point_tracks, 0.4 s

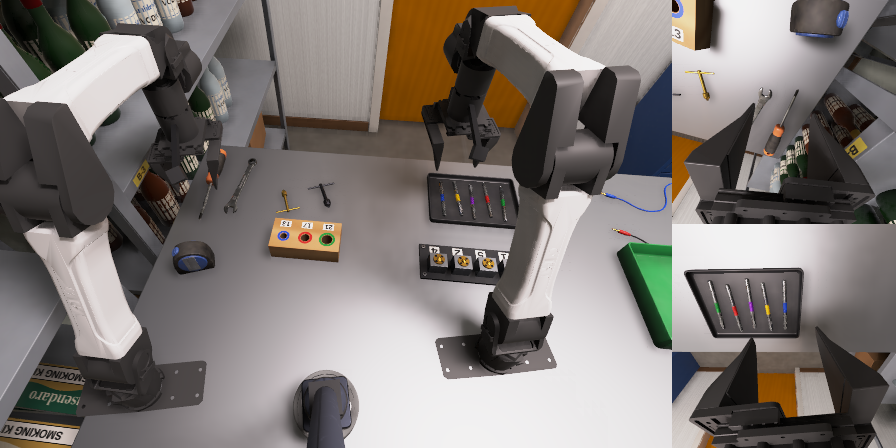R 243 -122 711, 3 56 83, -100 8 -2, 75. L -269 -74 677, 0 58 81, -99 9 -6, 69. Camera 635, 0 -58 -81
0: (473.6, 114.1, 0.611)
1: (479.0, 160.5, 0.712)
2: (432.4, 164.3, 0.710)
10: (171.2, 135.0, 0.579)
11: (171.1, 186.2, 0.674)
12: (218.6, 182.2, 0.680)

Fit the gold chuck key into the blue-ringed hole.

10: (181.6, 139.6, 0.582)
11: (179.8, 188.7, 0.678)
12: (226.9, 184.7, 0.684)
